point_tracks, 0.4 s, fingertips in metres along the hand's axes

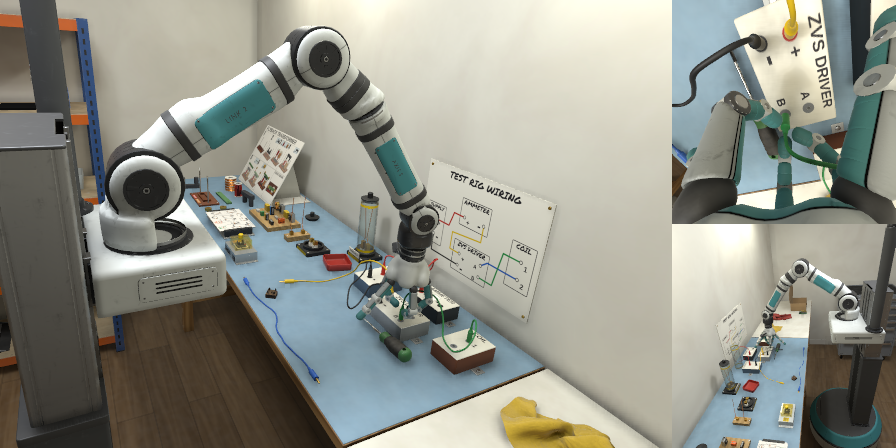R 158 207 1134, -9 89 44, 72 36 -59, 21, tips 0 -17 133, 113 -37 129, 9 16 134, -11 17 133, -113 -36 130. Base. Camera 665, 7 -93 -36
0: (408.3, 266.1, 1.081)
1: (393.5, 304.5, 1.146)
2: (407.2, 312.5, 1.122)
3 thumb: (0.000, -0.017, 0.133)
4 index: (0.113, -0.037, 0.129)
5 middle: (0.009, 0.016, 0.134)
6 ring: (-0.011, 0.017, 0.133)
7 little: (-0.113, -0.036, 0.130)
base: (0.000, 0.000, 0.000)

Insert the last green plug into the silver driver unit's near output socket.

0: (408.9, 265.9, 1.080)
1: (395.9, 305.4, 1.142)
2: (405.8, 311.2, 1.124)
3 thumb: (0.000, -0.008, 0.132)
4 index: (0.113, -0.036, 0.129)
5 middle: (0.010, 0.015, 0.133)
6 ring: (-0.007, 0.009, 0.133)
7 little: (-0.112, -0.036, 0.130)
